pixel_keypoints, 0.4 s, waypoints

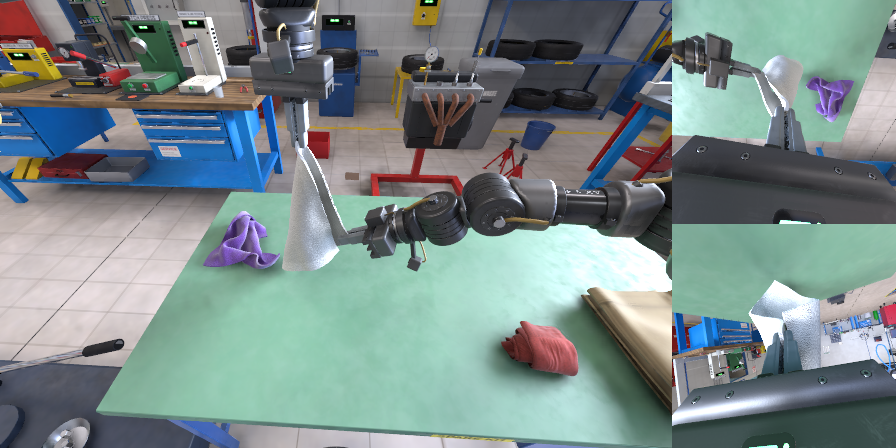R 21 31 571, -79 19 58, -36 62 -70, 3. L -63 -146 440, 0 74 67, -97 -15 17, 2. Base. Head 0 42. Camera 1382, 0 -74 -67

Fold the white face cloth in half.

R557504500510515496507522504 L455249500458371499468373501 B500500500
